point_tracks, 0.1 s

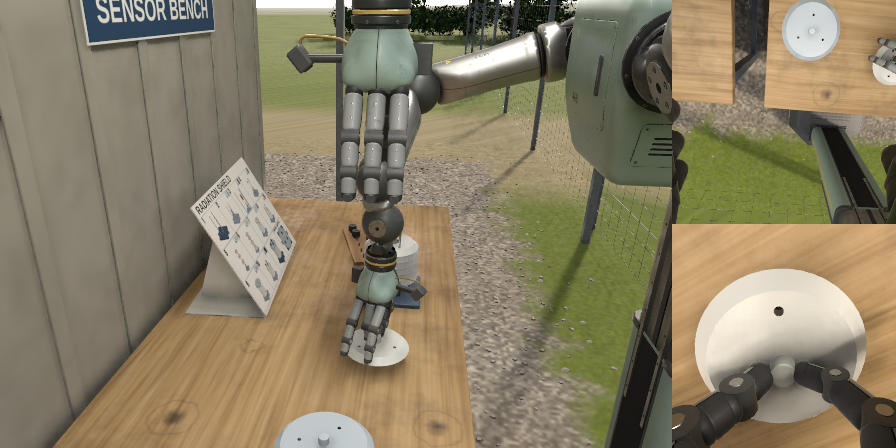R 80 216 1055, -2 94 34, -51 28 -81, 11, tips 0 -16 144, 23 80 144, 0 13 145, -23 87 141. L 46 -65 598, 0 92 38, 15 -38 91, 126, tips 0 76 145, 23 -74 147, 0 -74 147, -23 -74 147. Base. Camera 660, 0 -93 -38
0: (378.6, 277.6, 1.013)
1: (379.0, 328.9, 1.067)
2: (371.9, 336.0, 1.042)
3: (0.000, -0.016, 0.144)
4: (0.023, 0.080, 0.144)
5: (0.000, 0.013, 0.145)
6: (-0.023, 0.087, 0.141)
10: (379.1, 53.0, 0.552)
11: (380.6, 148.7, 0.664)
12: (370.6, 185.4, 0.531)
13: (0.000, 0.076, 0.145)
14: (0.023, -0.074, 0.147)
15: (0.000, -0.074, 0.147)
16: (-0.023, -0.074, 0.147)
base: (0.000, 0.000, 0.000)

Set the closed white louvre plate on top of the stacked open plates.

0: (382.7, 251.4, 1.030)
1: (382.5, 304.6, 1.079)
2: (377.0, 308.4, 1.064)
3: (0.000, 0.002, 0.135)
4: (0.023, 0.078, 0.144)
5: (0.000, -0.014, 0.131)
6: (-0.023, 0.082, 0.144)
10: (379.3, 52.6, 0.553)
11: (380.8, 148.4, 0.665)
12: (370.8, 184.8, 0.531)
